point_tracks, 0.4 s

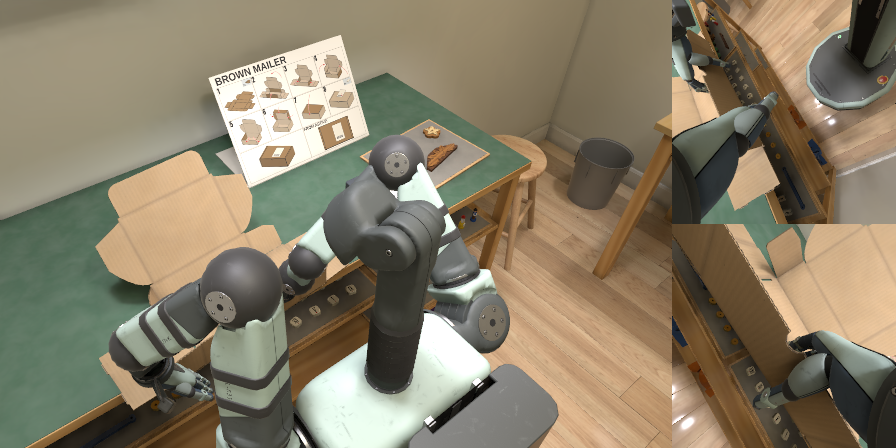R -156 194 1144, 2 74 68, -81 -38 43, 70, tips 12 -1 106, 17 81 106, 3 82 104, -10 80 102. L -284 327 932, -29 89 35, -54 15 -83, 24, tips 47 -87 63, 22 -118 85, 4 -129 86, -15 -122 82. Base. Camera 1753, 1 -72 -70
0: (254.7, 277.0, 1.063)
1: (277.7, 324.7, 1.125)
2: (245.4, 305.2, 1.164)
3: (0.012, -0.001, 0.106)
4: (0.017, 0.081, 0.106)
5: (0.003, 0.082, 0.104)
6: (-0.010, 0.080, 0.102)
10: (183.7, 356.9, 0.890)
11: (159.8, 418.5, 0.914)
12: (179.9, 407.3, 0.950)
13: (0.047, -0.087, 0.063)
14: (0.022, -0.118, 0.085)
15: (0.004, -0.129, 0.086)
16: (-0.015, -0.122, 0.082)
base: (0.000, 0.000, 0.000)

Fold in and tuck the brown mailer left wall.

0: (254.3, 280.0, 1.075)
1: (277.7, 327.0, 1.133)
2: (248.8, 310.7, 1.172)
3: (0.012, 0.003, 0.106)
4: (0.017, 0.078, 0.106)
5: (0.003, 0.081, 0.106)
6: (-0.010, 0.077, 0.102)
10: (183.1, 356.4, 0.892)
11: (159.4, 417.9, 0.915)
12: (179.2, 407.0, 0.951)
14: (0.023, -0.120, 0.081)
15: (0.003, -0.129, 0.086)
